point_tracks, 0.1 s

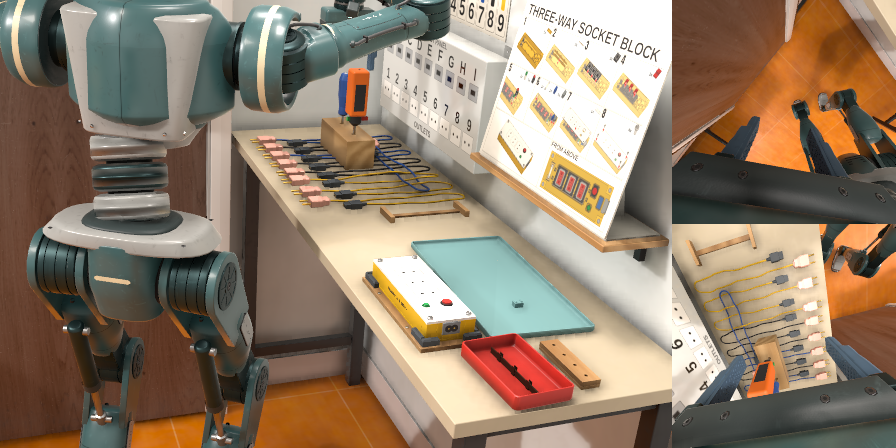R 18 -347 2018, -7 92 38, -95 6 -31, 110. L -459 -302 1961, -6 91 40, 75 30 -58, 66. Base. Camera 732, 6 -92 -39
0: (347.6, 7.7, 1.972)
1: (371.5, 63.4, 2.038)
2: (314.9, 63.5, 1.997)
10: (115.9, 23.5, 1.913)
11: (130.7, 84.7, 1.936)
12: (105.6, 76.1, 1.986)
base: (0.000, 0.000, 0.000)

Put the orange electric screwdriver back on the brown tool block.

done
